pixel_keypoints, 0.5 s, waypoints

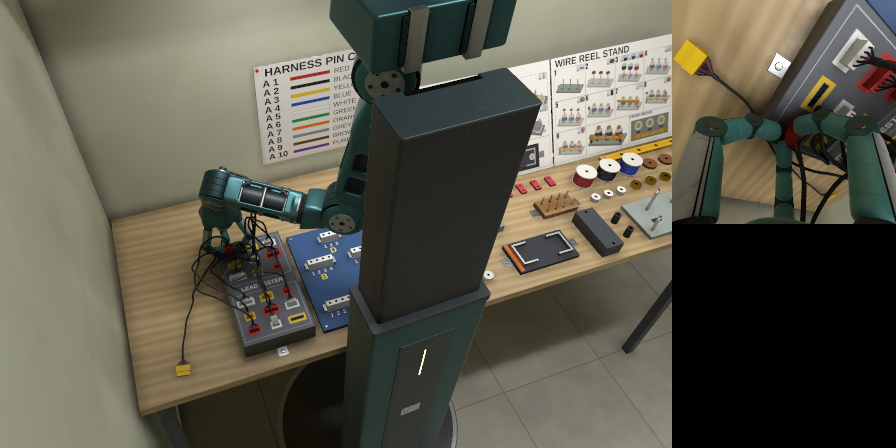R -257 54 1405, 5 74 67, 37 61 -70, 19, tips 0 -13 136, 17 10 140, -17 10 140. Base. Camera 1924, 2 -67 -75

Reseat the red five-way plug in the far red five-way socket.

R383476505391529499393539506t500500500i472484472m529484471 B500500500
